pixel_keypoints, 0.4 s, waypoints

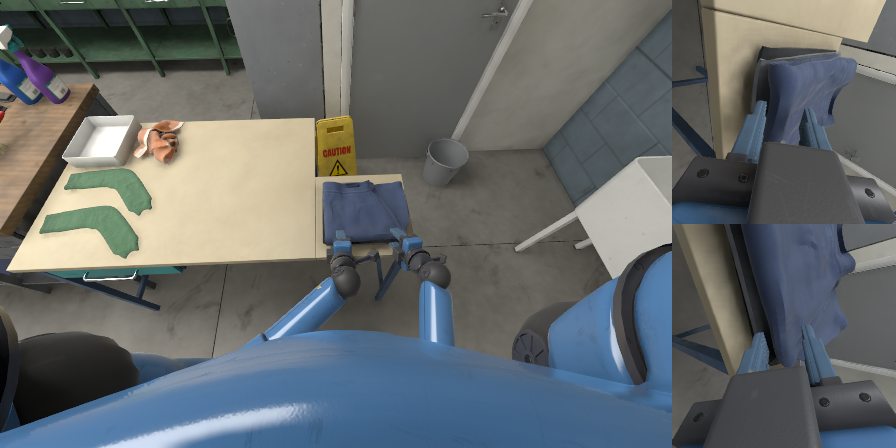R 191 46 858, -25 -38 89, -2 -92 -40, 40. L 15 53 854, -4 -40 92, -3 -92 -40, 40. Base. Camera 1645, 0 -48 -88

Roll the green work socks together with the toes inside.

R576530424561532439566504458 L492534426496508457493536437 B500500500
